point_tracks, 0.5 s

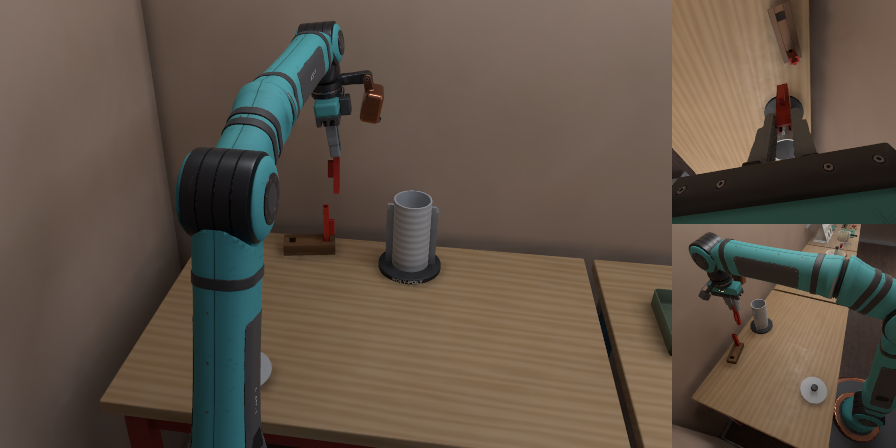R -1 -159 1453, 14 85 50, 7 -51 85, 18. Camera 883, -1 -86 -51
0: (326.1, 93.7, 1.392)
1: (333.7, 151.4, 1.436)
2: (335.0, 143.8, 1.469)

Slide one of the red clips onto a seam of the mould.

0: (381.7, 99.1, 1.366)
1: (387.7, 156.3, 1.415)
2: (388.7, 152.1, 1.433)
